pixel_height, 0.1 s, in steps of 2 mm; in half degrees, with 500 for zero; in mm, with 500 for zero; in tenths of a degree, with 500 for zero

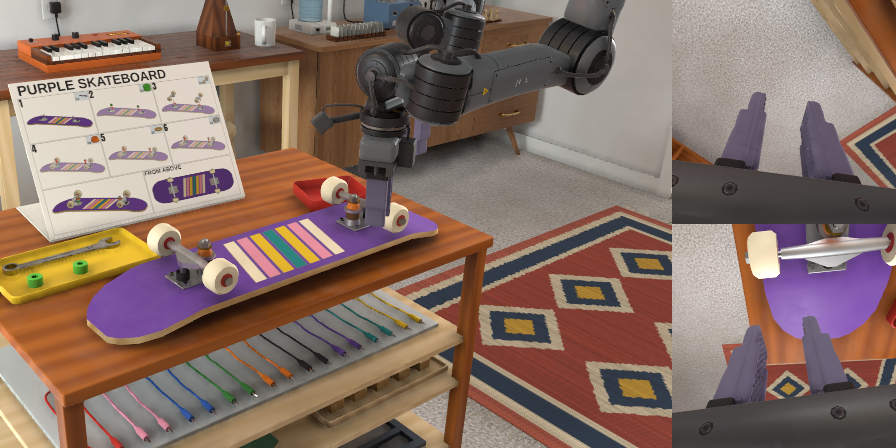R 156 465 1426, 0 100 0, -73 0 68, 32. L 82 466 1104, 0 100 0, 22 0 97, 32. Base. Camera 1411, 2 40 91, 100 -4 0

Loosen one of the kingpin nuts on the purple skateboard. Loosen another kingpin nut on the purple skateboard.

R410144473500500500500 L377211472500500500500 B525533428
